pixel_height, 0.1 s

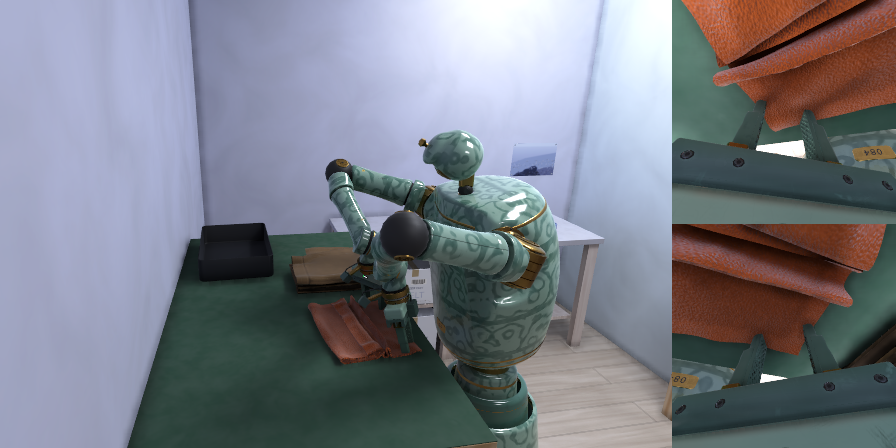R 125 659 1300, 16 97 17, -72 -1 69, 45. L 191 659 1074, 25 96 -9, 33 0 94, 42. Base. Camera 677, 0 30 95, 100 -1 0

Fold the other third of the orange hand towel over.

R374302016500500500499 L406343016500500500499 B500500500
